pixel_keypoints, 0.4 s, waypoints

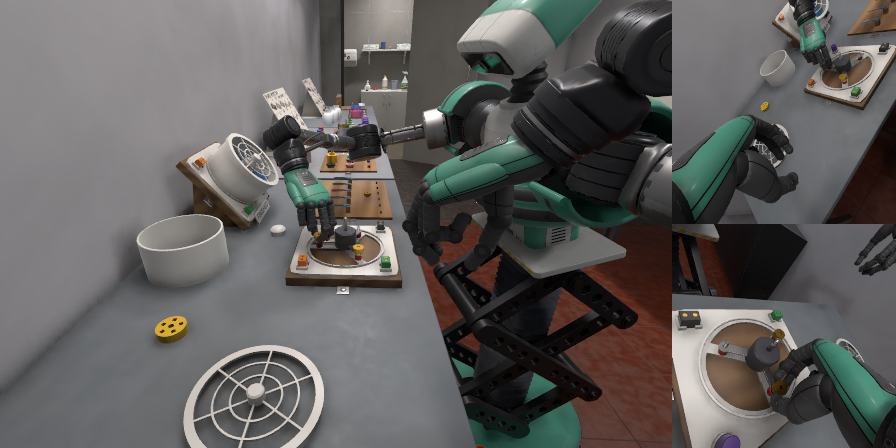R -37 19 718, 2 91 42, 57 34 -75, 19, tips 15 31 124, 23 65 125, 6 63 126, -10 40 66, -22 39 59. L 126 32 364, 2 90 44, 87 20 -44, 24, tips 15 -27 124, 24 -67 125, 6 -66 125, -10 -41 66, -21 -39 60. Camera 1237, -1 -90 -43

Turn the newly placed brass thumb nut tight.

R479432500481509494482515509t501519493i498489496m500491495r500500495l501500497 L634375501640550498593535503t500501500m500500500l500500500
